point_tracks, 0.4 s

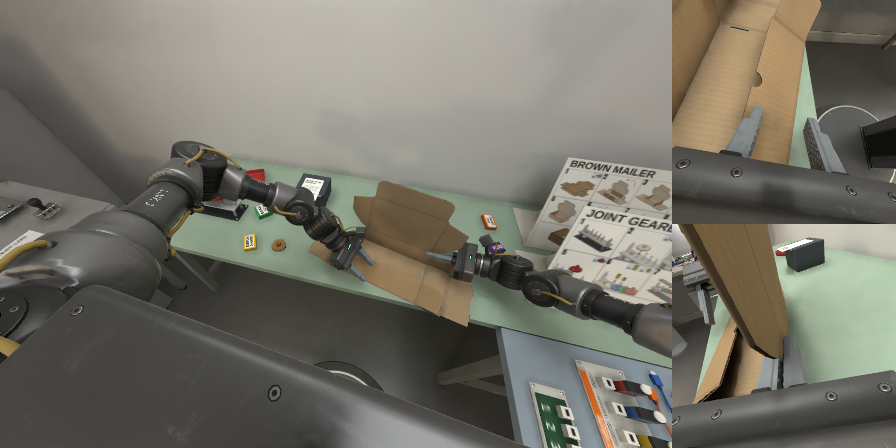R 292 91 696, -85 -17 49, 46 -68 57, 3. L 93 141 686, 65 68 34, -47 71 -53, 48. Base. Camera 662, 0 -63 -78
0: (473.8, 262.4, 0.637)
1: (428.2, 255.2, 0.689)
2: (429.9, 249.7, 0.702)
10: (340.0, 243.5, 0.645)
11: (360.8, 278.3, 0.668)
12: (369.5, 260.1, 0.704)
base: (0.000, 0.000, 0.000)

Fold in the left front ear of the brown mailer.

0: (472.3, 262.8, 0.644)
1: (427.4, 255.7, 0.696)
2: (428.7, 250.9, 0.708)
10: (341.5, 245.3, 0.660)
11: (360.7, 280.0, 0.682)
12: (369.3, 262.0, 0.721)
